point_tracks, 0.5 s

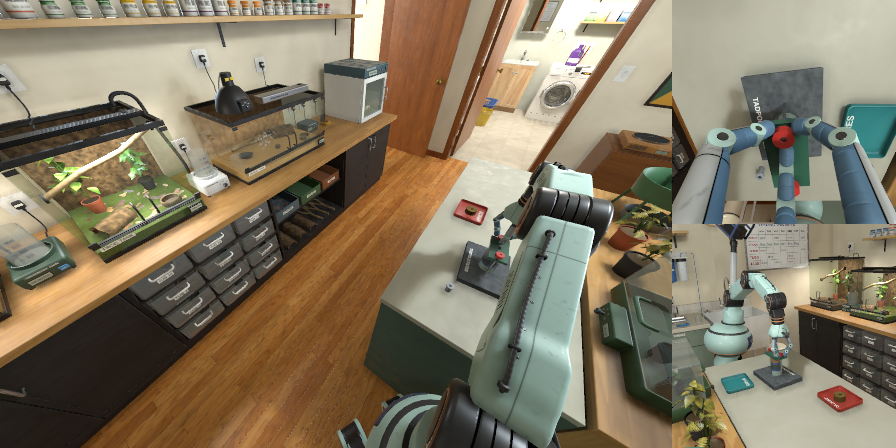R 604 47 811, -2 72 69, 36 65 -67, 26, tips 0 -21 147, 19 7 147, -17 13 147. Base. Camera 739, 0 -73 -69
0: (521.7, 210.9, 0.727)
1: (496.6, 231.8, 0.826)
2: (507.5, 240.5, 0.795)
3: (0.000, -0.021, 0.147)
4: (0.019, 0.007, 0.147)
5: (-0.017, 0.013, 0.147)
base: (0.000, 0.000, 0.000)

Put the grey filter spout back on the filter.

0: (523.1, 209.1, 0.722)
1: (496.6, 229.4, 0.824)
2: (509.9, 240.0, 0.787)
3: (0.000, -0.026, 0.147)
4: (0.022, 0.013, 0.147)
5: (-0.022, 0.013, 0.147)
